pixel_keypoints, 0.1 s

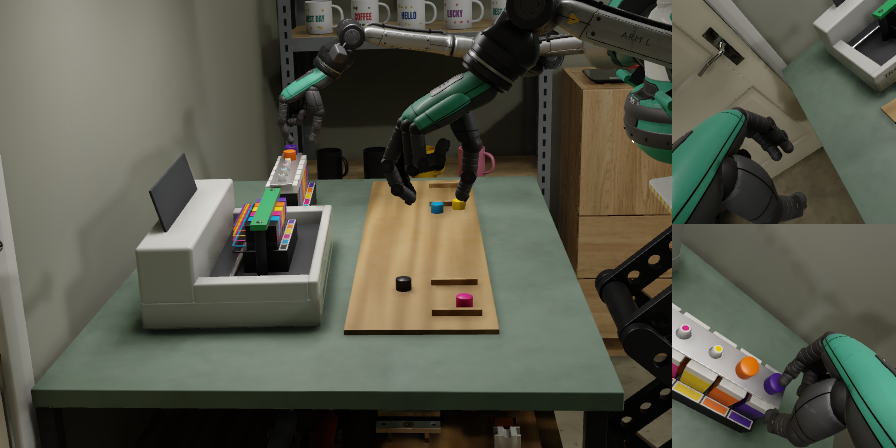R -68 -170 1878, 5 96 28, -100 3 7, 15, tips 15 25 125, 15 68 125, 6 43 72, -10 40 65, -22 40 58. L 111 -38 1067, 5 96 29, 99 -2 -10, 43, tips 15 -18 125, 24 -76 125, 6 -76 125, -10 -40 66, -21 -39 59. Base. Camera 528, -4 -96 -29

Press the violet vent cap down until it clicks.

R462289503474380502457381502t500500500i499501500m500500501r500500501l500500500 L596287500624446500572448500t500500500i499500500m500499500r500500500l500500500 B500500500
